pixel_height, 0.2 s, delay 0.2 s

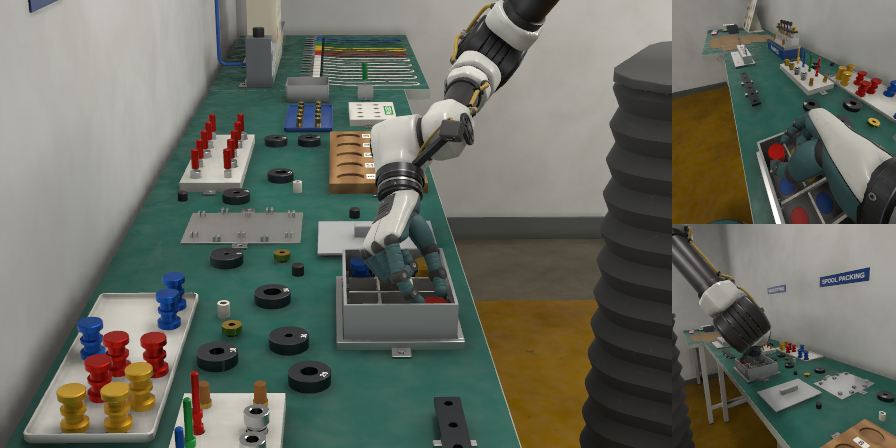R 112 492 1078, 44 80 -41, -66 -2 -75, 18, tips 16 25 124, 16 70 125, 6 45 63, -10 43 56, -22 42 51. Base. Camera 551, 0 35 94, 100 0 0

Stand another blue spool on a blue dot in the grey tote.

R428269089500500500501t499498500i499500500m500499510r500496508l501497508 B500500500
